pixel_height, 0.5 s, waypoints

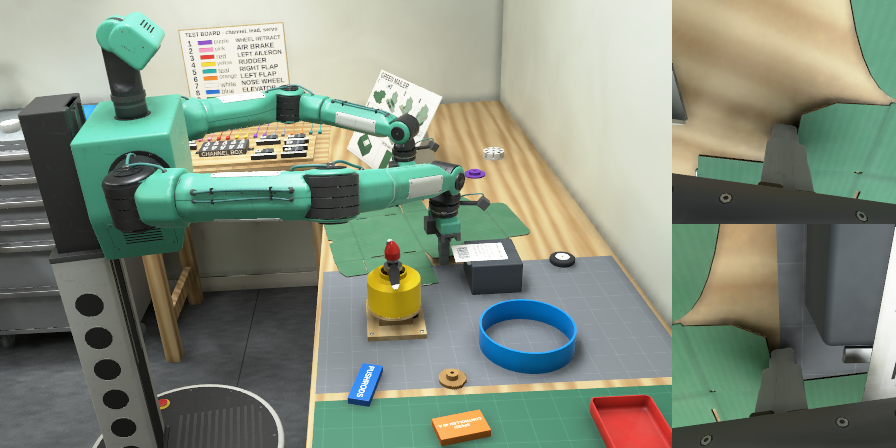R 199 791 1380, -1 100 -1, 14 -1 -99, 0. L 145 797 1766, 0 100 1, 14 1 -99, 0. Base. Camera 809, -3 44 90, 100 7 0

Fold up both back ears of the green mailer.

R439237057501501499500 L405197012499500500500 B500500500
